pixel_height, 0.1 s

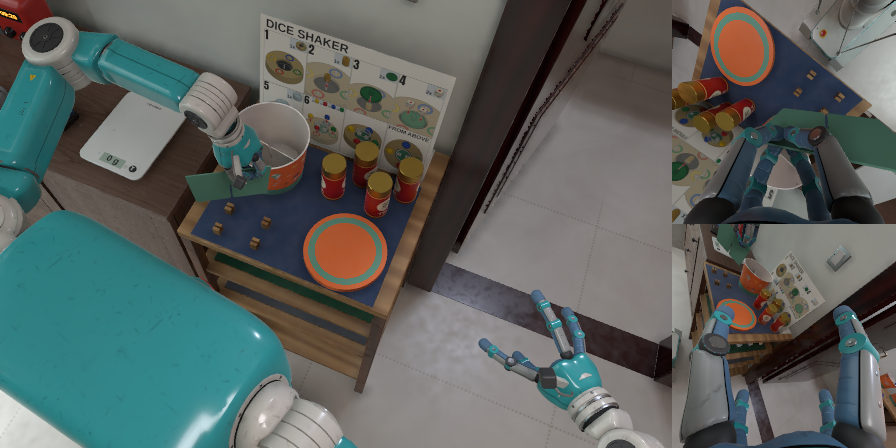R 310 824 262, -37 33 87, 93 7 36, 126, tips 0 -73 123, 72 0 123, 0 72 123, -72 0 123. L -130 919 594, 22 97 4, -52 16 -84, 2, tips 0 8 122, 8 0 123, 0 -8 123, -8 0 122. Camera 1150, 3 88 47, 100 -3 0

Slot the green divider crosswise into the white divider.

R527328325 L255154243501483500498t500491495i486500492m500514491r512500493
